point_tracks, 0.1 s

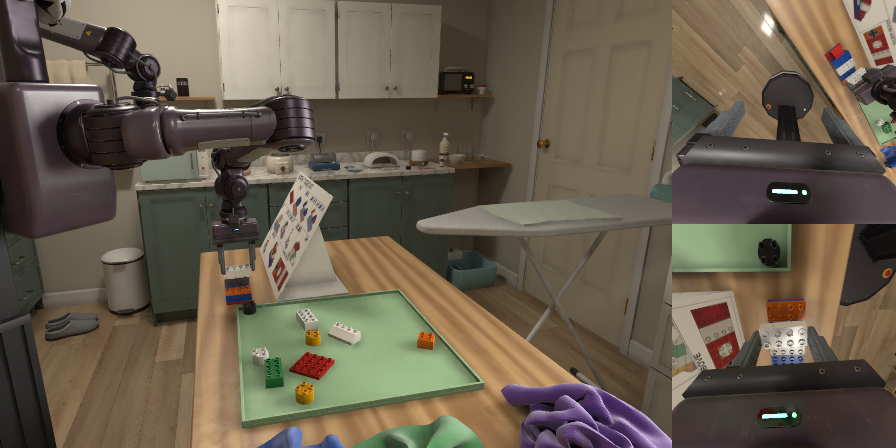R -251 111 1159, 2 96 26, -95 10 -29, 63. L -487 -194 1202, 1 96 27, 87 13 -48, 110. Base. Camera 497, -1 -96 -27
0: (233.4, 221.0, 1.127)
1: (253.2, 264.3, 1.171)
2: (220.5, 268.3, 1.147)
10: (146.0, 103.2, 1.170)
11: (168.3, 151.2, 1.170)
12: (135.3, 148.9, 1.233)
base: (0.000, 0.000, 0.000)

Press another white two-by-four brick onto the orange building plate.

0: (232.1, 225.3, 1.136)
1: (249.9, 268.6, 1.177)
2: (220.4, 271.6, 1.159)
10: (146.1, 103.2, 1.170)
11: (168.4, 151.2, 1.170)
12: (135.3, 148.8, 1.233)
